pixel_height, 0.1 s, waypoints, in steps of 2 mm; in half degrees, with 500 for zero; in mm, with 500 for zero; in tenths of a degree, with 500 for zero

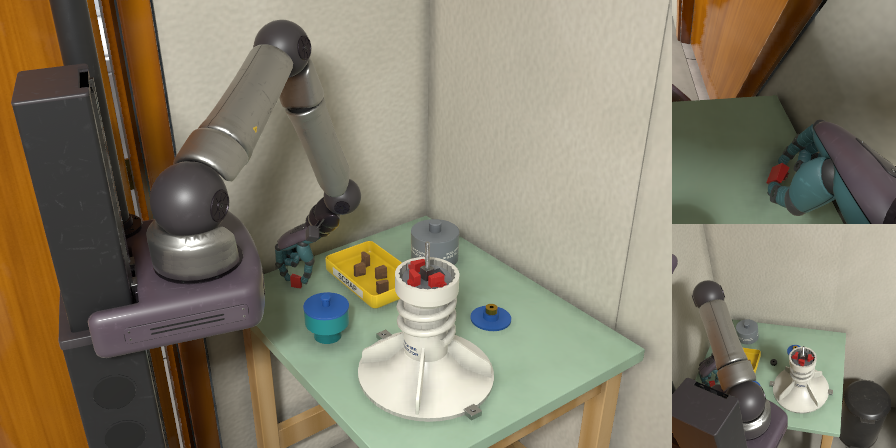R -128 910 1411, 0 100 0, -94 0 35, 13, tips 16 26 124, 16 65 126, 6 43 74, -10 40 66, -21 39 59. Base. Camera 1577, -2 48 87, 100 4 0

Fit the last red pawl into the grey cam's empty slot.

R294276334500500500487t500505500i500494500m500500500r500500499l500500499 B500500500
